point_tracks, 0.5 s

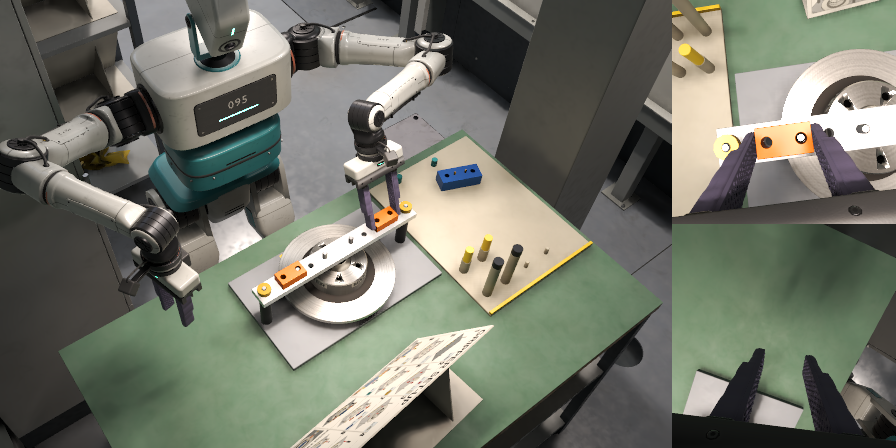R -307 168 1374, -3 61 79, -77 -52 37, 45. L 107 -17 1612, 17 79 58, -80 46 -39, 61. Base. Camera 1414, 3 -61 -79
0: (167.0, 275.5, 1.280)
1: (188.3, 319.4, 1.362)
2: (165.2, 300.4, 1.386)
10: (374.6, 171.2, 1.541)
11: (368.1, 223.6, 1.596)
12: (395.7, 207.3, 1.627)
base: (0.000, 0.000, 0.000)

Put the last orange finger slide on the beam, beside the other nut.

0: (167.0, 275.5, 1.280)
1: (188.3, 319.3, 1.363)
2: (165.2, 300.4, 1.387)
10: (374.3, 173.3, 1.547)
11: (365.4, 227.1, 1.598)
12: (398.0, 207.7, 1.635)
